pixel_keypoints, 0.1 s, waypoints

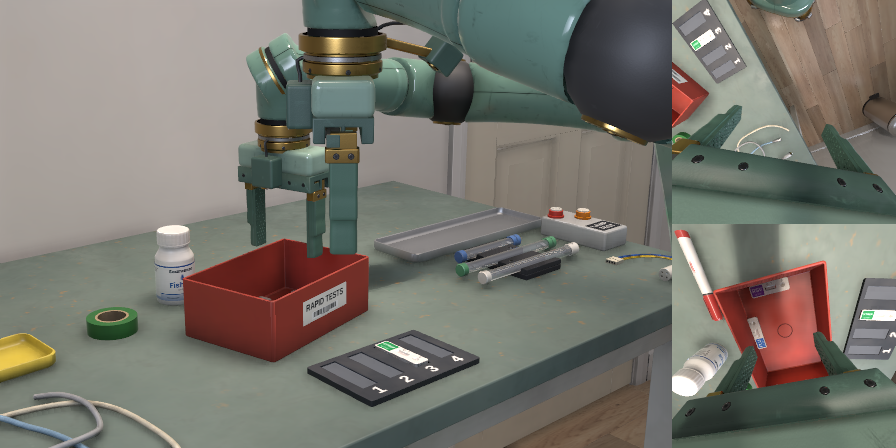R -62 21 1158, 0 96 28, 82 16 -55, 78. L 5 -6 778, 0 96 28, 0 28 -96, 110. Camera 449, 0 -96 -28

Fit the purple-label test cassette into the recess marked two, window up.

R465420543436544542499565541 L505274500
